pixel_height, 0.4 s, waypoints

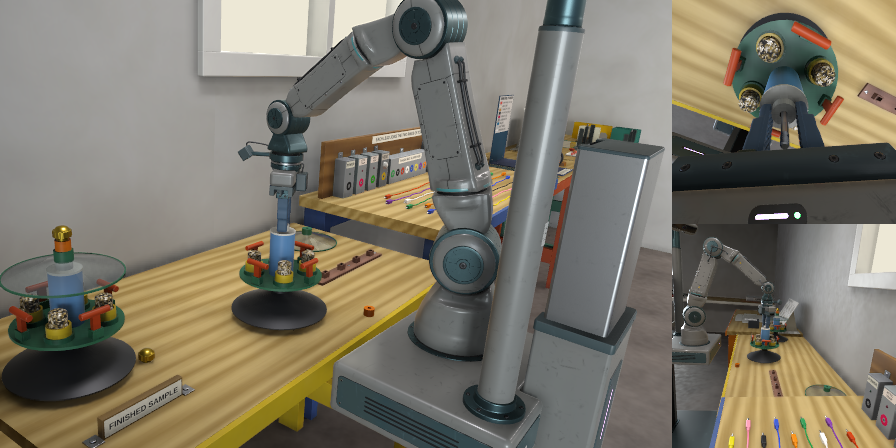R -85 361 1152, 0 100 0, 7 0 100, 25. Base. Camera 570, 2 29 96, 100 -7 0

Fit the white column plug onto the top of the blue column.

R283222210500500500515 B500500500
